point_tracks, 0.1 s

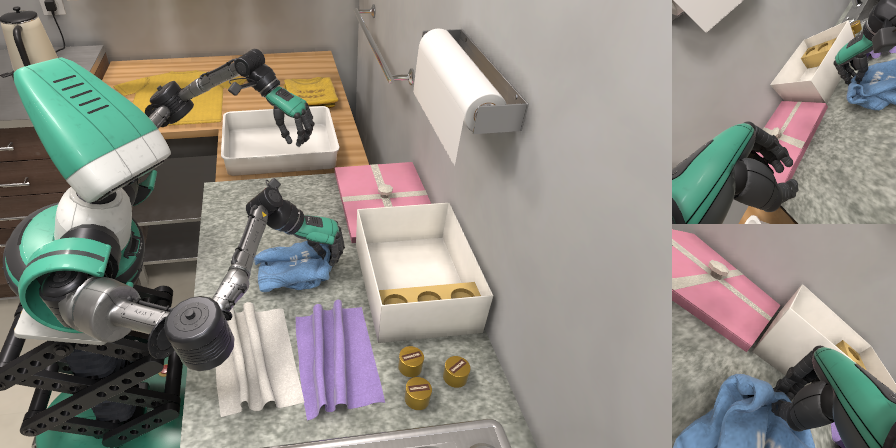R -16 70 1248, 18 74 65, 97 -23 -1, 0, tips 15 36 125, 22 51 126, 4 50 126, -13 48 122, -28 50 110. L -109 -220 1393, 11 80 59, -88 -19 43, 16, tips 15 -31 125, 21 -62 126, 4 -62 126, -13 -63 122, -27 -65 110. Base. Camera 890, 0 -77 -64
0: (318.1, 214.5, 1.170)
1: (324.0, 253.7, 1.248)
2: (332.3, 251.7, 1.248)
3: (0.015, 0.036, 0.125)
4: (0.022, 0.051, 0.126)
5: (0.004, 0.050, 0.126)
6: (-0.013, 0.048, 0.122)
7: (-0.028, 0.050, 0.110)
10: (285.8, 95.9, 1.322)
11: (287.6, 138.1, 1.400)
12: (299.3, 139.8, 1.385)
13: (0.015, -0.031, 0.125)
14: (0.021, -0.062, 0.126)
15: (0.004, -0.062, 0.126)
16: (-0.013, -0.063, 0.122)
17: (-0.027, -0.065, 0.110)
base: (0.000, 0.000, 0.000)

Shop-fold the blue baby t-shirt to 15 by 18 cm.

0: (317.3, 214.5, 1.169)
1: (319.3, 254.7, 1.247)
2: (335.5, 250.9, 1.247)
3: (0.016, 0.025, 0.125)
4: (0.022, 0.068, 0.127)
5: (0.004, 0.067, 0.126)
6: (-0.014, 0.071, 0.124)
7: (-0.028, 0.071, 0.110)
10: (285.8, 95.8, 1.322)
11: (287.6, 138.1, 1.400)
12: (299.2, 139.8, 1.385)
14: (0.021, -0.062, 0.125)
15: (0.004, -0.063, 0.126)
16: (-0.013, -0.062, 0.122)
